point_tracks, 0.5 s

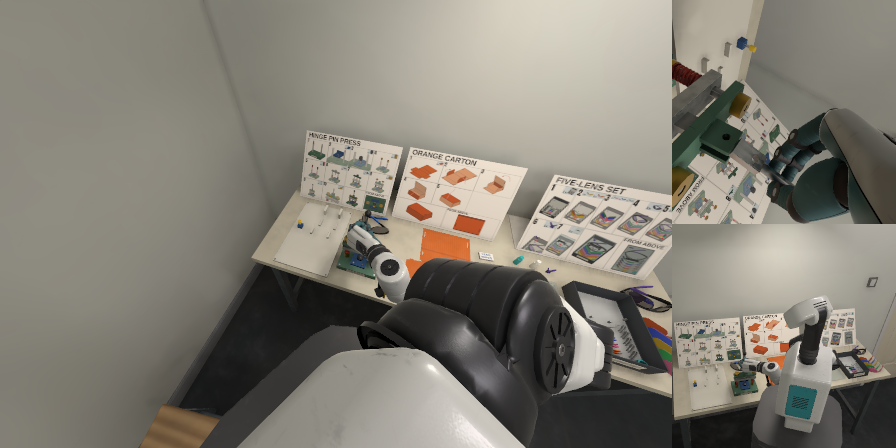R 93 10 719, 30 -53 79, -95 -20 23, 3, tips 15 37 124, 23 56 125, 6 55 125, -10 43 56, -22 42 51. Base. Head -41 51. Camera 763, 0 -63 -78
0: (355.3, 249.7, 0.624)
1: (367.5, 227.0, 0.716)
2: (360.3, 225.5, 0.721)
3: (0.015, 0.037, 0.124)
4: (0.023, 0.056, 0.125)
5: (0.006, 0.055, 0.125)
6: (-0.010, 0.043, 0.056)
7: (-0.022, 0.042, 0.051)
base: (0.000, 0.000, 0.000)
head: (-0.723, 0.888)

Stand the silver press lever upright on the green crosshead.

0: (354.8, 251.5, 0.629)
1: (366.8, 226.8, 0.717)
2: (360.7, 225.5, 0.722)
3: (0.015, 0.059, 0.115)
4: (0.022, 0.047, 0.121)
5: (0.005, 0.043, 0.119)
6: (-0.011, 0.043, 0.056)
7: (-0.021, 0.042, 0.051)
